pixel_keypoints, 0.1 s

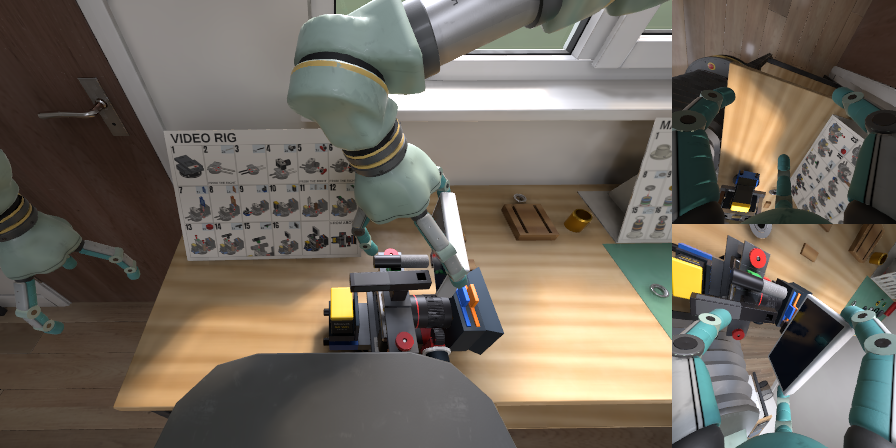R 114 18 413, 46 58 67, 88 -22 -42, 133, tips 0 -72 147, 66 37 146, -67 37 146. L -400 98 496, 0 65 76, -77 -48 42, 119, tips 0 67 146, 58 -34 147, -58 -34 147. Base. Head -1 49. Camera 629, 0 -66 -76

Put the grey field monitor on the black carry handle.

R539441514523551490622508538t500500500i448495499m552494499 L195521500233554502272629498t500500500i500500500m500500500 B500500500
